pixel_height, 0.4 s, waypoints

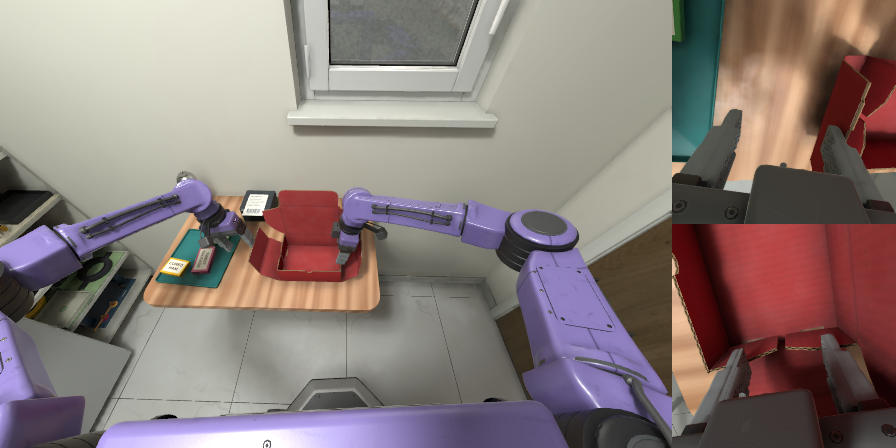R 17 601 396, -18 98 2, 4 -1 100, 66. L -295 583 403, 24 97 -1, 97 -24 -3, 74. Base. Camera 675, 0 77 64, 100 0 0

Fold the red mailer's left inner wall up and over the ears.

R341251065498500499501 L264243100500500507500 B500500500
